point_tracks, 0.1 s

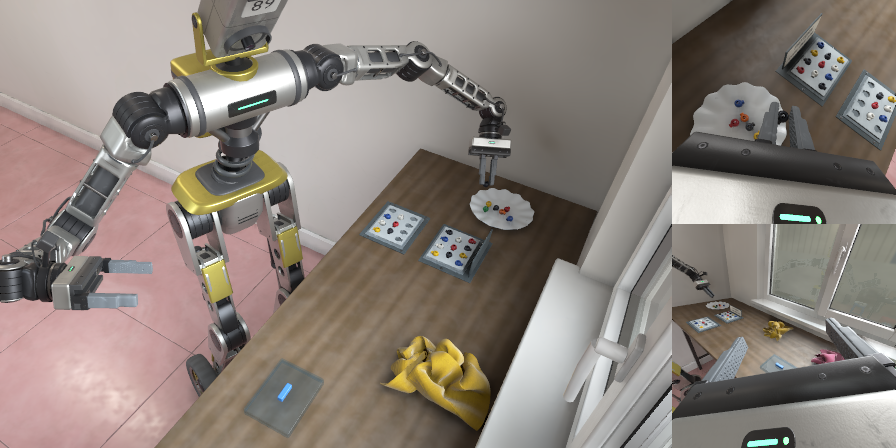R -339 101 952, 99 3 13, 11 36 -93, 110. L 435 -124 1599, -8 100 -2, -100 -8 3, 16. Base. Camera 1821, 4 -74 -67
0: (63.3, 280.6, 0.936)
1: (145.0, 265.7, 1.012)
2: (128.0, 300.7, 0.892)
10: (489.1, 138.4, 1.601)
11: (479.6, 179.3, 1.600)
12: (492.2, 180.3, 1.598)
base: (0.000, 0.000, 0.000)

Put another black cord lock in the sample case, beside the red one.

0: (63.3, 280.7, 0.937)
1: (145.0, 265.8, 1.012)
2: (128.0, 300.8, 0.892)
10: (489.3, 139.2, 1.594)
11: (476.2, 179.3, 1.595)
12: (486.9, 181.2, 1.591)
